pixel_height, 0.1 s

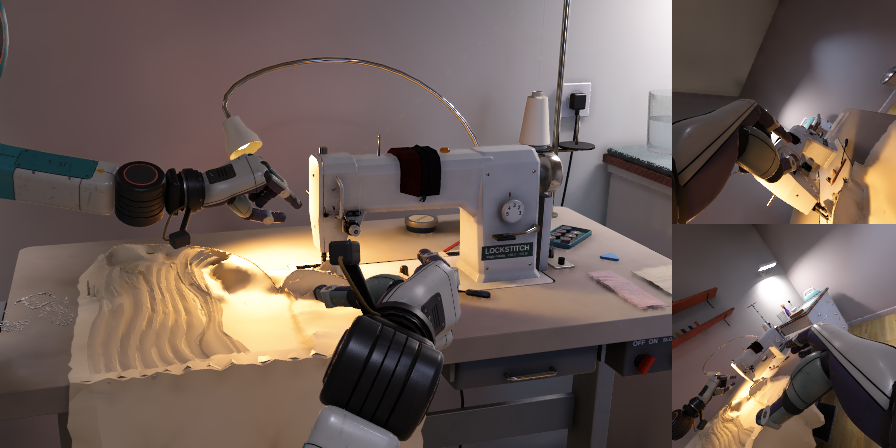R 43 288 771, -43 17 89, 88 -12 45, 93, tips 15 -10 122, 21 103 119, 4 105 123, -13 105 119, -28 101 98. L -74 351 1238, 66 58 48, -68 73 5, 0, tips 15 -31 122, 21 -64 123, 6 -29 81, -8 -26 74, -18 -28 68. Camera 532, 0 29 96, 100 -1 0

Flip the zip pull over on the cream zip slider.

R377276244500500500500 L284208179497497499499t500500500i500500500m500500501r500500500l502499500
